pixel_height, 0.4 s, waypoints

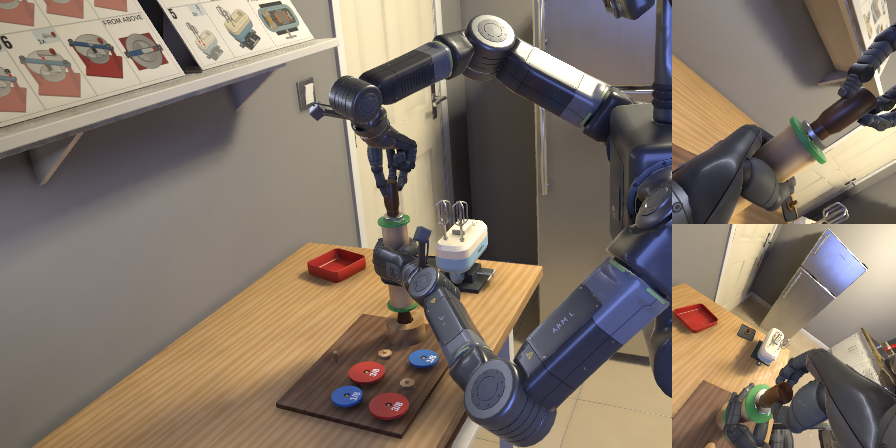R 56 403 1253, 0 100 1, 58 -1 81, 23, tips 14 28 124, 24 66 125, 5 65 125, -10 43 56, -22 42 51. L 67 535 1287, 31 0 95, 95 0 -31, 5, tips 15 -32 122, 21 -58 123, 4 -45 119, -12 -52 119, -28 -81 110. Base. Camera 751, -4 35 94, 99 12 0

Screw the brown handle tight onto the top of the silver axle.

R389186348499464499505t500497500i500502500m500503500r499500500l501499500 L399241215500500500495t500477492i499510497m500503499r500503499l500500500 B500500500
